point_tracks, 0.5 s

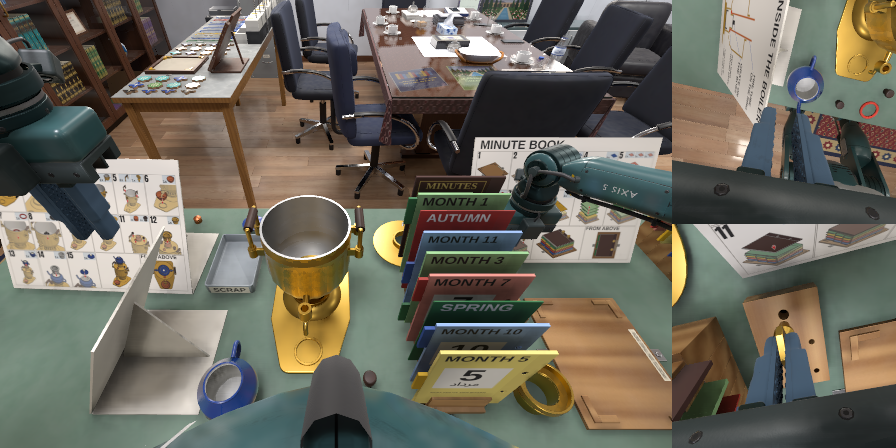R 354 52 646, 0 71 71, 100 0 -1, 5. L -257 2 324, 0 71 71, 100 0 0, 16. Base. Head 0 45. Camera 609, 0 -71 -70
0: (526.8, 205.2, 0.562)
1: (496.0, 247.6, 0.647)
2: (507.8, 247.6, 0.646)
10: (5.8, 117.3, 0.239)
11: (109.6, 224.7, 0.324)
12: (75.8, 224.8, 0.324)
base: (0.000, 0.000, 0.000)
head: (0.001, 0.782)

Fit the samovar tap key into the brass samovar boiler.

0: (543.8, 196.3, 0.534)
1: (510.3, 241.7, 0.619)
2: (520.6, 242.4, 0.618)
10: (5.9, 117.3, 0.239)
11: (109.6, 224.7, 0.324)
12: (75.8, 224.8, 0.324)
